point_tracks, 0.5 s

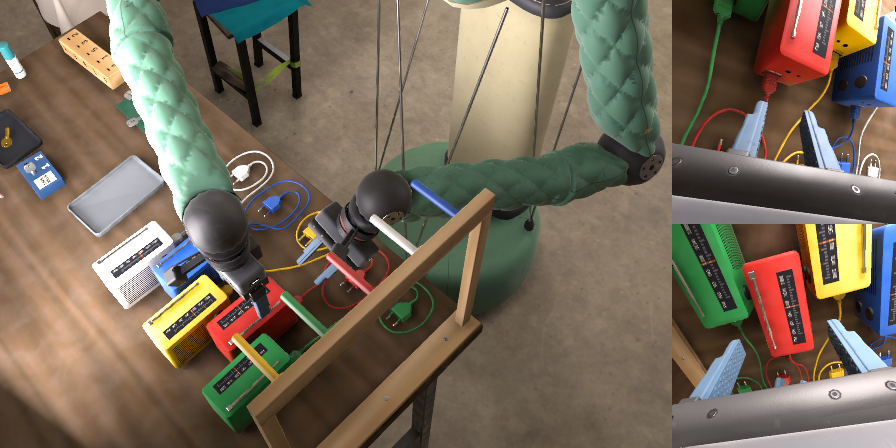R -149 108 1137, 7 54 84, -68 -59 44, 88. L -40 77 1225, -55 57 61, -66 -74 9, 36. Camera 1901, -7 -54 -84
0: (228.0, 252.8, 1.036)
1: (264.1, 311.5, 1.113)
2: (222.9, 269.2, 1.161)
10: (351.0, 228.3, 1.152)
11: (301.6, 255.1, 1.228)
12: (322.7, 279.0, 1.223)

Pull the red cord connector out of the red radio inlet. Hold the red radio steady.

0: (228.9, 253.4, 1.038)
1: (264.8, 312.1, 1.115)
2: (223.7, 269.8, 1.162)
10: (349.3, 230.5, 1.153)
11: (299.1, 258.0, 1.226)
12: (319.8, 282.2, 1.220)
